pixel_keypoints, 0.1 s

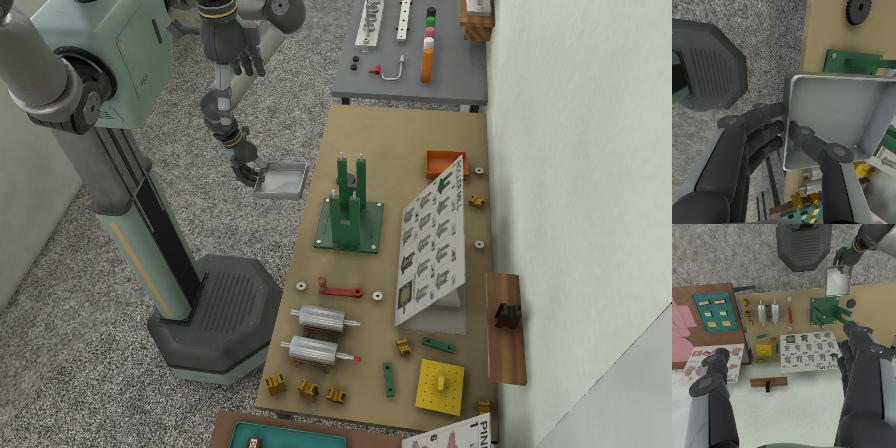R -174 -234 904, 5 62 78, 15 -78 61, 126, tips 0 -75 145, 23 74 147, 0 74 147, -23 74 147. L -231 -135 1506, 34 62 71, 93 -9 -36, 0, tips 0 9 143, 23 -6 146, 0 -6 146, -23 -6 146. Base. Camera 1277, -5 -62 -78

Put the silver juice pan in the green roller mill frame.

R388211501391343501413267501 L414404522435446520429447520t500477487i500514493m500514493r500513493 B500500500
